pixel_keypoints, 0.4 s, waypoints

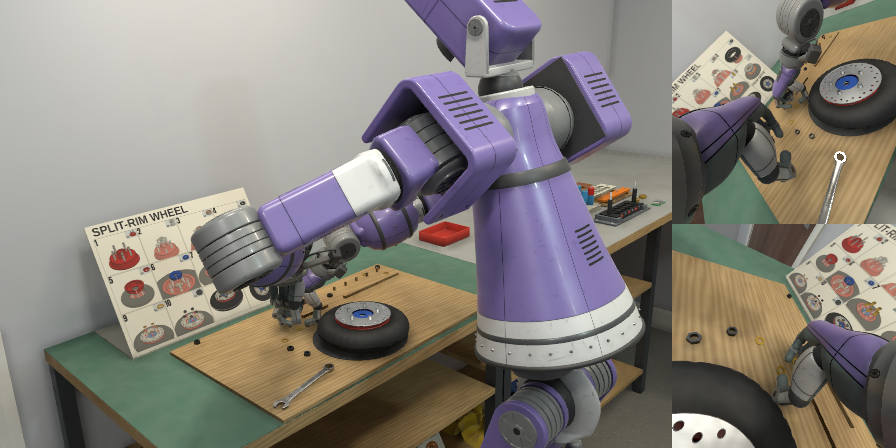R -83 233 1550, 5 95 31, -100 4 3, 13, tips 17 27 106, 17 67 108, 6 43 74, -10 40 66. L -84 185 1341, 4 95 31, 24 29 -93, 13, tips 17 -27 107, 17 -67 108, 7 -44 74, -10 -40 66. Base. Camera 709, -5 -95 -31

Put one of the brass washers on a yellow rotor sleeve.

R459583501469656501457657501t500505500i501496500m500500500r500500500 L452555500458645502455636498t500500500i500500500m500500500r500500499 B500500500
